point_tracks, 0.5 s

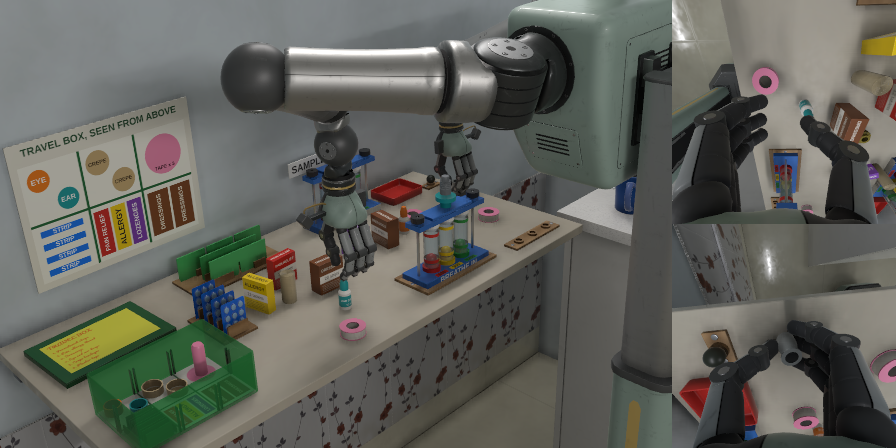R 299 -96 2124, 10 92 37, 66 22 -72, 17, tips 0 -14 143, 23 13 144, 0 20 147, -23 12 144. L 16 72 1555, 7 90 42, -60 -30 74, 39, tips 0 28 145, 23 -27 146, 0 -28 146, -23 -27 147. Base. Camera 1759, -6 -90 -42
0: (450.9, 139.2, 2.080)
1: (447.7, 183.5, 2.137)
2: (458.9, 186.2, 2.111)
3: (0.000, -0.014, 0.143)
4: (0.023, 0.013, 0.144)
5: (0.000, 0.020, 0.147)
6: (-0.023, 0.012, 0.144)
10: (339.4, 202.7, 1.504)
11: (334.3, 256.8, 1.577)
12: (353.5, 267.5, 1.533)
13: (0.000, 0.028, 0.145)
14: (0.023, -0.027, 0.146)
15: (0.000, -0.028, 0.146)
16: (-0.023, -0.027, 0.147)
base: (0.000, 0.000, 0.000)

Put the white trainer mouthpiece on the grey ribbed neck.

0: (450.5, 130.7, 2.059)
1: (449.7, 176.1, 2.112)
2: (456.3, 177.7, 2.096)
3: (0.000, -0.003, 0.139)
4: (0.023, 0.009, 0.144)
5: (0.000, 0.005, 0.142)
6: (-0.023, 0.008, 0.144)
10: (339.5, 202.7, 1.504)
11: (334.3, 256.8, 1.577)
12: (353.5, 267.4, 1.533)
13: (0.000, 0.029, 0.145)
14: (0.023, -0.027, 0.147)
